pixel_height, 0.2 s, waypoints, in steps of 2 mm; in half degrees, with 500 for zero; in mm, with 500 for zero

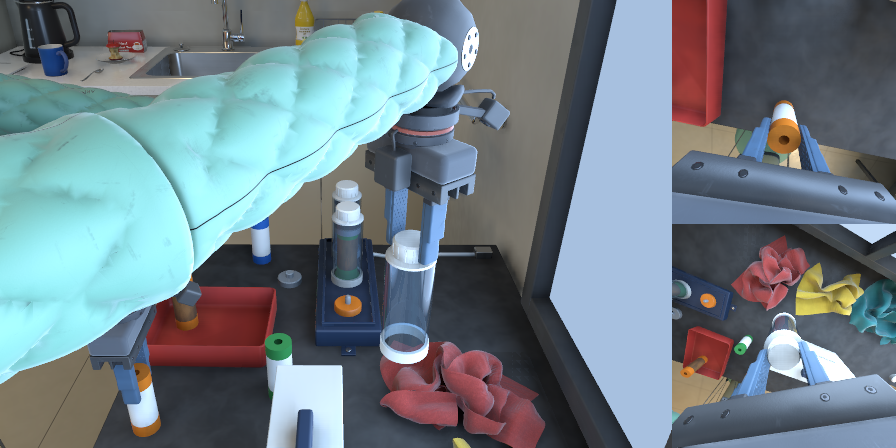R 83 313 529, 0 100 0, 60 0 -80, 41. L -264 552 563, 0 100 0, 0 0 -100, 37. Camera 1416, 0 48 88, 100 0 0

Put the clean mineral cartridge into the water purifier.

R411240552500500500490 L136380432500500500493
